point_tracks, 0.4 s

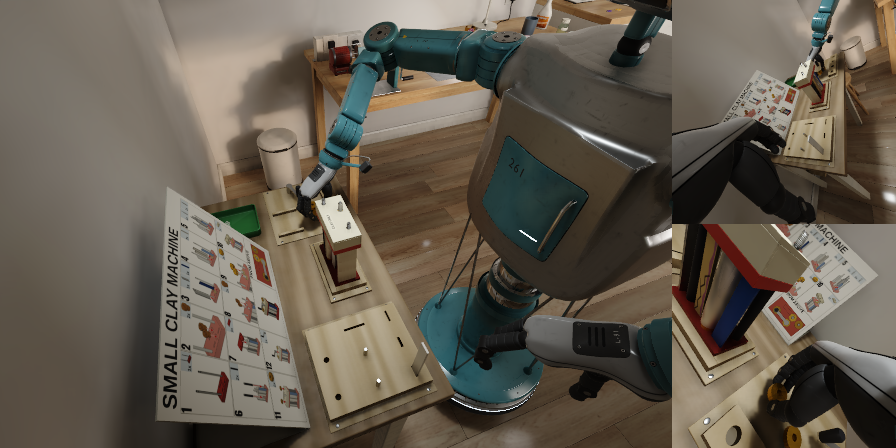R -50 -32 888, 3 69 72, -83 42 -36, 20, tips 14 28 124, 24 63 125, 6 63 125. L 234 177 395, 2 69 72, 90 30 -32, 84, tips 15 3 124, 21 -96 125, 4 -96 125. Base. Camera 667, -3 -69 -72
0: (312.9, 175.8, 0.801)
1: (322.5, 208.1, 0.896)
2: (310.0, 214.1, 0.881)
3: (0.014, 0.028, 0.124)
4: (0.024, 0.063, 0.125)
5: (0.006, 0.063, 0.125)
10: (582.5, 323.2, 0.308)
11: (580.1, 390.8, 0.378)
12: (485.2, 352.0, 0.411)
13: (0.015, 0.003, 0.124)
14: (0.021, -0.096, 0.125)
15: (0.004, -0.096, 0.125)
base: (0.000, 0.000, 0.000)

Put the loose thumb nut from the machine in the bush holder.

0: (313.6, 184.2, 0.822)
1: (320.8, 216.0, 0.914)
2: (312.7, 219.8, 0.904)
3: (0.014, 0.030, 0.124)
4: (0.024, 0.062, 0.125)
5: (0.006, 0.063, 0.124)
10: (582.6, 323.2, 0.308)
11: (580.4, 390.9, 0.378)
12: (485.0, 351.8, 0.412)
